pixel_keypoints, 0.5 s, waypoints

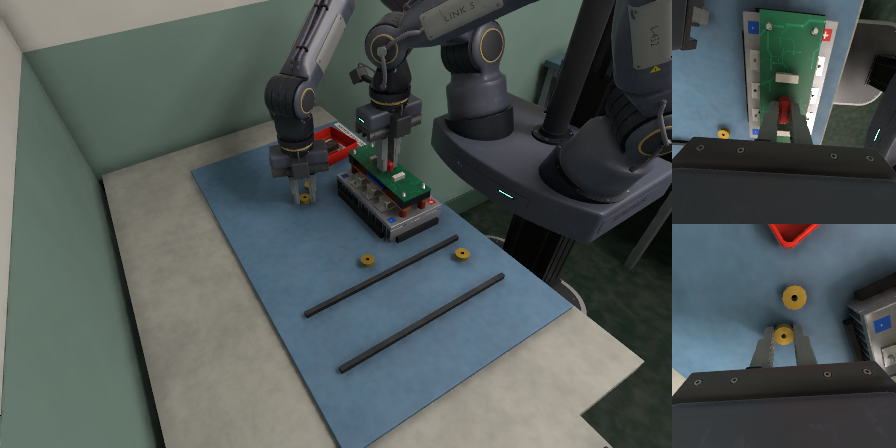R -67 -59 845, 6 73 68, 99 -14 6, 22. L 99 -119 763, 6 73 68, 87 -38 33, 13. Base. Camera 551, -6 -73 -68

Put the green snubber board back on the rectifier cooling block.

R461385501463458502473456500 L552321504560402507540414500 B500500500
